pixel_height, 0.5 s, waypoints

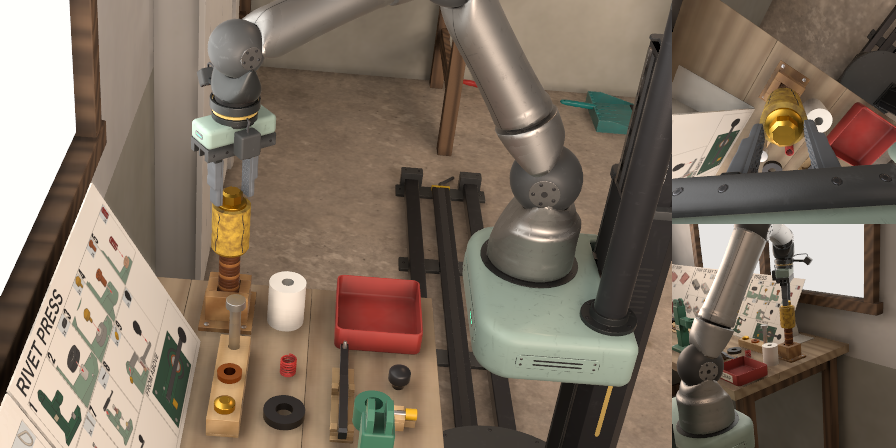R -82 844 1374, 0 100 0, 81 0 59, 42. Camera 1064, 4 54 84, 100 -8 0

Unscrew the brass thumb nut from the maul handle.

R231190221500591500500
